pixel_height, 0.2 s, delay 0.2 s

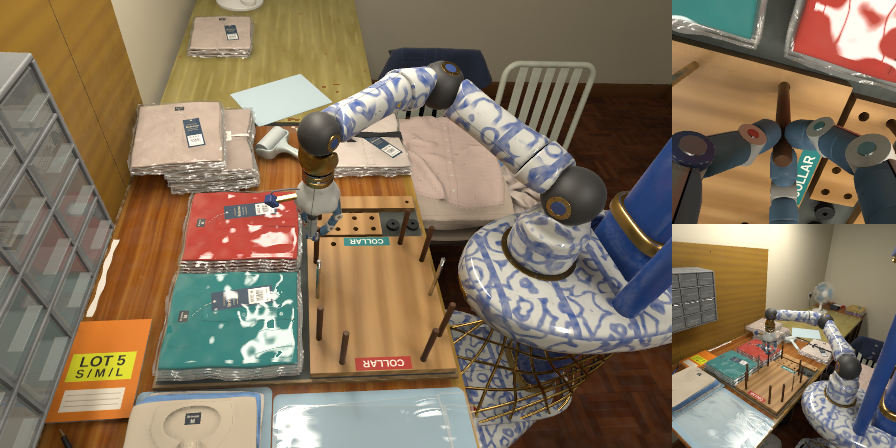R -4 712 616, 0 100 0, 20 0 98, 6, tips 0 -11 146, 8 5 146, -11 6 146. Base. Camera 856, 4 74 67, 100 -5 0

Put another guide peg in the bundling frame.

R315232139500500500494t500506497i492496496m507495496
